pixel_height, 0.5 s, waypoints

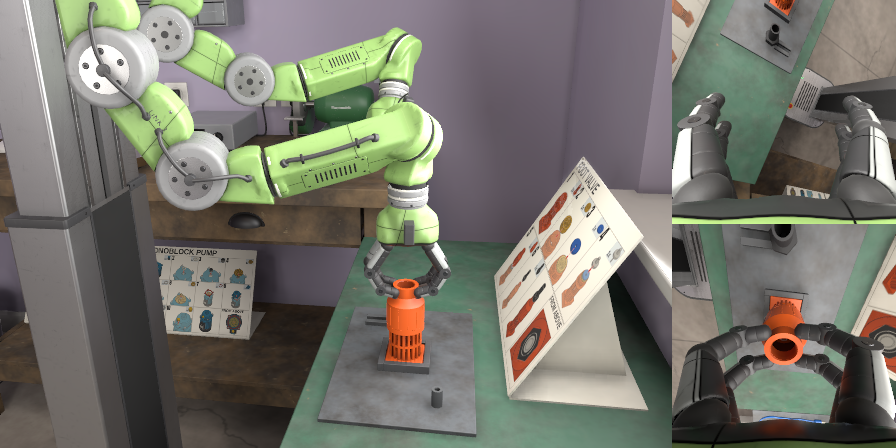R 96 438 871, -1 100 0, 100 1 -5, 22, tips 18 -20 130, 18 18 131, -18 18 130, -18 -19 131. L 84 328 1181, -16 88 -44, -94 -27 -21, 126, tips 18 74 147, 18 -74 147, -18 -74 147, -18 74 147. Base. Camera 564, -1 34 94, 100 3 0

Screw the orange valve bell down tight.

R405249195500420499512t500494500i500507500m500507500r500493500 L383172235 B500500500
